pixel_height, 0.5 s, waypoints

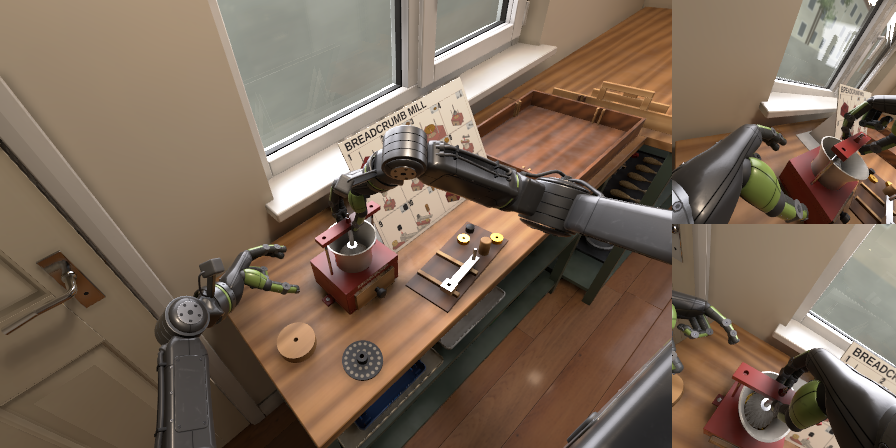R -40 491 519, -13 99 -5, -62 -4 79, 21, tips 15 30 124, 24 65 125, 6 65 125, -10 43 56, -22 42 51. L -174 540 450, 79 53 31, 36 1 -93, 87, tips 15 4 124, 24 -98 125, 6 -97 125, -10 -40 66, -21 -39 59. Base. Camera 682, -9 69 72, 99 13 0

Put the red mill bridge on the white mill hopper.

R348222187500500500486t502520493i499490497m499490496r500499500l501499501 L285269142500500500501t500501500i500500500m500500500r500500500l500500500
